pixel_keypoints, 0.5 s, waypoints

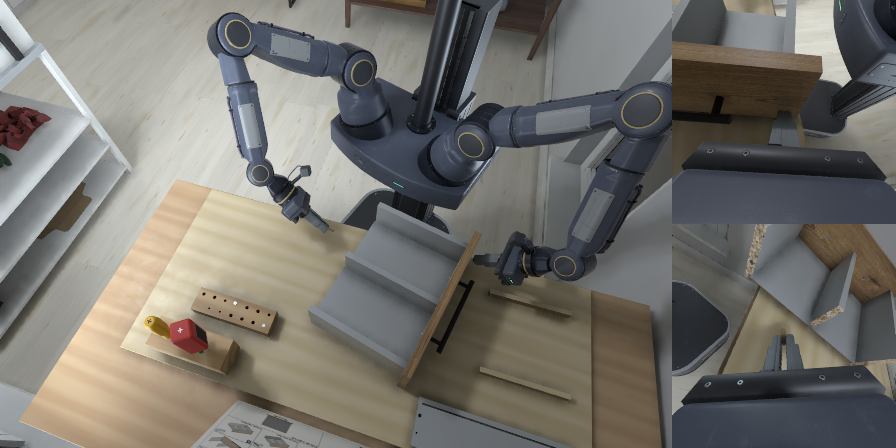R -34 7 1066, 71 63 31, -1 45 -89, 6. L 364 92 997, -58 5 81, 53 -74 42, 0. Base. Camera 988, -2 -51 -86

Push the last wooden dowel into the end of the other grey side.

R480439569514476536511482546 L687554500 B500500500
